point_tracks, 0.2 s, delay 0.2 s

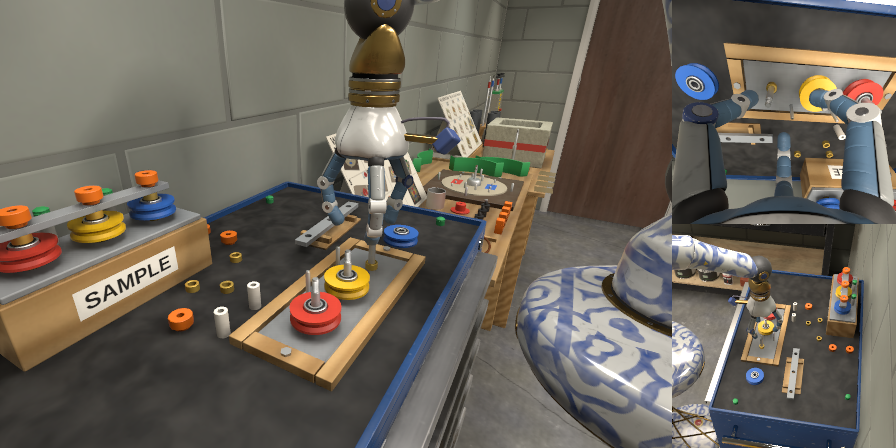R 41 -5 513, -2 91 40, -82 22 -53, 66, tips 0 -41 147, 35 20 147, -35 20 147. Base. Camera 295, 1 -91 -41
0: (370.9, 127.9, 0.464)
1: (389.8, 213.1, 0.535)
2: (339.4, 226.7, 0.490)
3: (0.000, -0.041, 0.147)
4: (0.035, 0.020, 0.147)
5: (-0.035, 0.020, 0.147)
base: (0.000, 0.000, 0.000)

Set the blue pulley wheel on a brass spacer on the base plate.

0: (401.4, 123.8, 0.551)
1: (413.4, 196.8, 0.625)
2: (374.8, 208.6, 0.575)
4: (0.036, 0.021, 0.147)
5: (-0.035, 0.021, 0.147)
